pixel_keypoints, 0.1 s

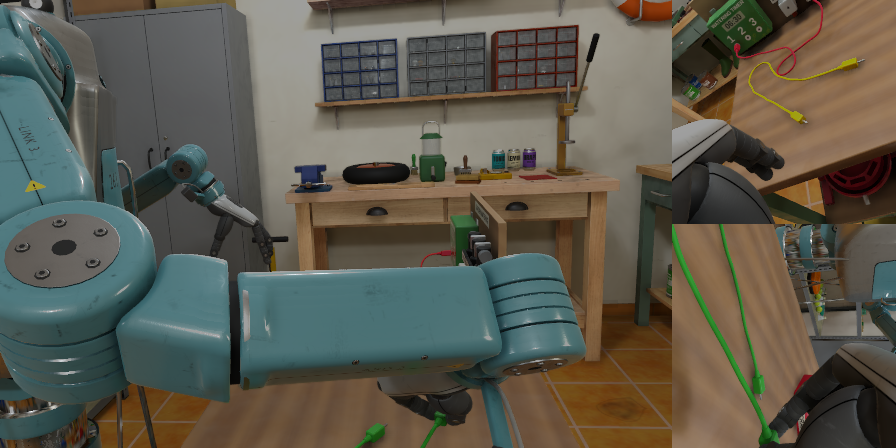R 104 189 540, 38 62 68, -85 -6 53, 1, tips 15 35 124, 16 57 126, 6 44 64. L -202 73 1132, -4 99 16, -95 1 -31, 96, tips 15 12 123, 21 -106 124, 4 -106 125. Base. Camera 371, -6 -98 -20

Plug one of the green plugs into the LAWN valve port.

R558664566605750552591745548t501508498i502491497m500500500 B500500500
